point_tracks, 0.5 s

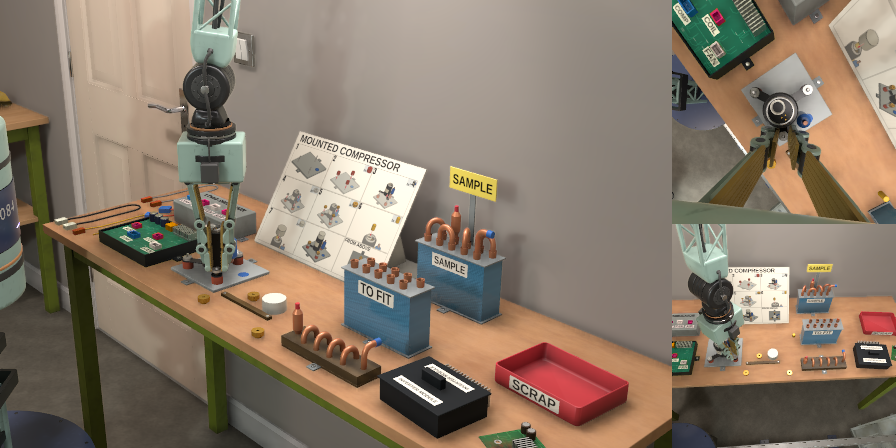R -229 64 1804, -1 94 35, 100 0 2, 17. Base. Camera 1458, 0 -94 -35
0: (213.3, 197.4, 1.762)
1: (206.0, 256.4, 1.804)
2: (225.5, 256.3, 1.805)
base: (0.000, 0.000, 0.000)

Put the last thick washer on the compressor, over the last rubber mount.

0: (212.8, 201.0, 1.764)
1: (206.6, 259.9, 1.807)
2: (225.1, 259.7, 1.807)
